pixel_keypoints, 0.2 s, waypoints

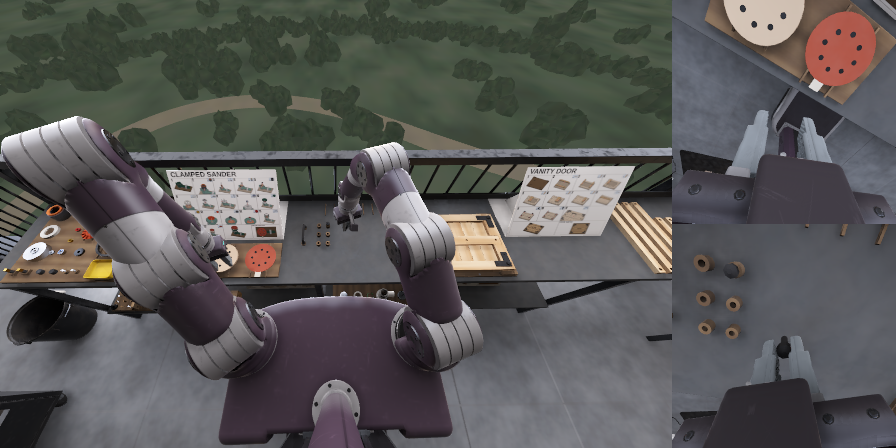R 40 9 906, -2 53 85, 92 -32 21, 15. L -367 128 722, 0 54 84, 93 -31 19, 34. Base. Camera 871, 0 -53 -85

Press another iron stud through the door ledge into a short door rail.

R530479496524506498529504494 L368533500395553500378562500 B500500500
